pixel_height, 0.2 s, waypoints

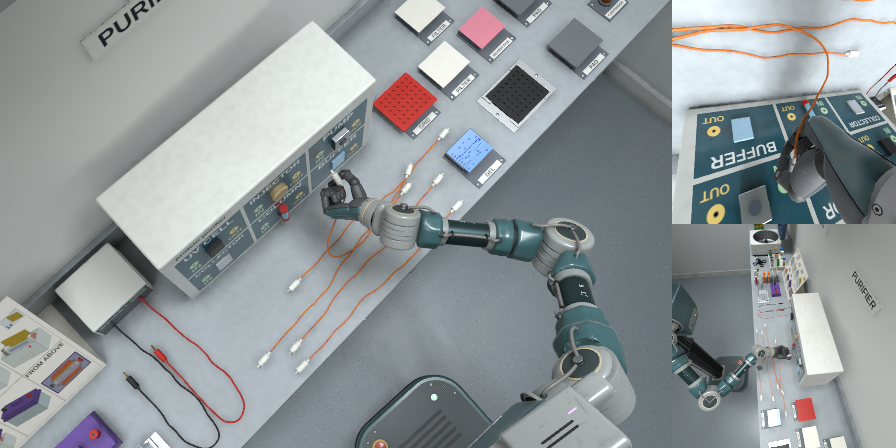R 6 1318 489, -40 10 91, -55 77 -33, 0, tips 19 40 106, 19 51 107, 6 45 62, -10 44 55, -22 43 50. Base. Camera 1483, 1 96 28, 100 -1 0

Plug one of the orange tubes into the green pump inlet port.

R333180135500500500500t500511493i502490493m500500501r500500499l501499500 B500500500
